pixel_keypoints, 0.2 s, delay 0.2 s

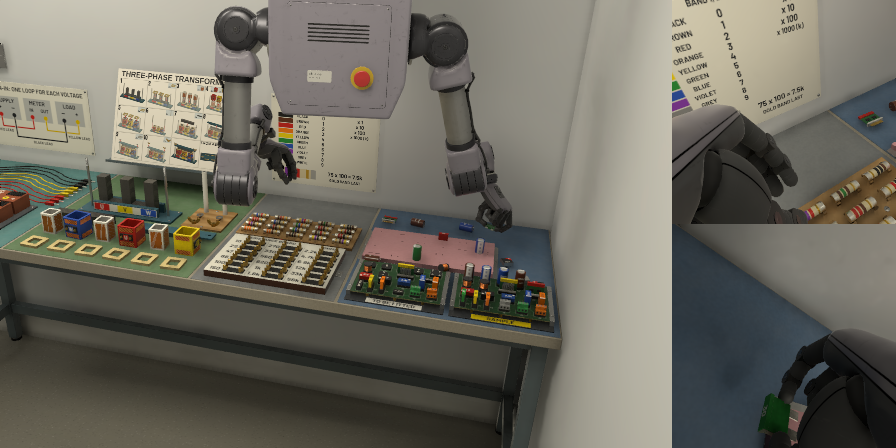R 454 18 1922, -29 90 33, 77 43 -47, 13, tips 15 26 108, 22 64 110, 5 44 64, -12 42 57, -27 39 52. L -139 -136 1913, 36 90 23, -41 37 -83, 20, tips 15 -30 125, 22 -65 125, 5 -64 125, -11 -40 66, -27 -38 60. Base. Camera 844, 3 -91 -42

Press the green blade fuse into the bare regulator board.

R663455506638505497644510503t501502499i500495498m500500500r500499500l500500500 L439378502459432494463426495t500500500i500500500m500500500r500500500l500500500 B500500500
